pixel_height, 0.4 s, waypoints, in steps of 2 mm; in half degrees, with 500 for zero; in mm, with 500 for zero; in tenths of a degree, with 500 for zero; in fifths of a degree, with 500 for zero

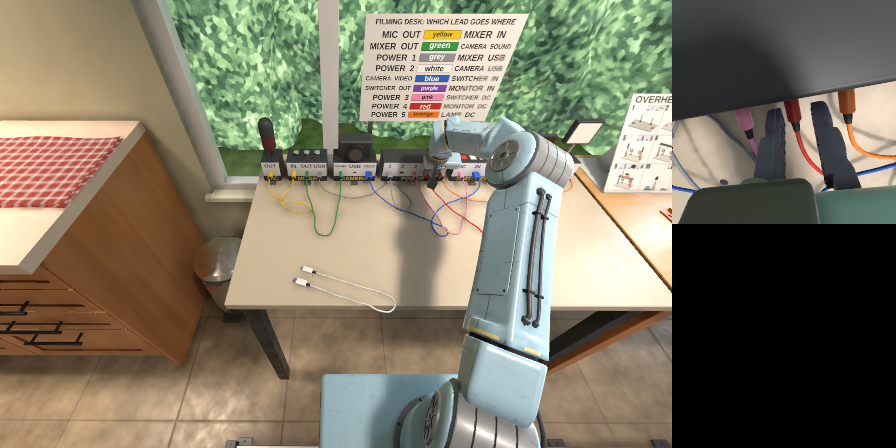R 298 611 757, 0 94 34, 100 1 -1, 20. Base. Head 0 49. Camera 1469, 0 75 66, 100 0 0

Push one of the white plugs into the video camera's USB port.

R422177445501488500500 B500500500 E499500
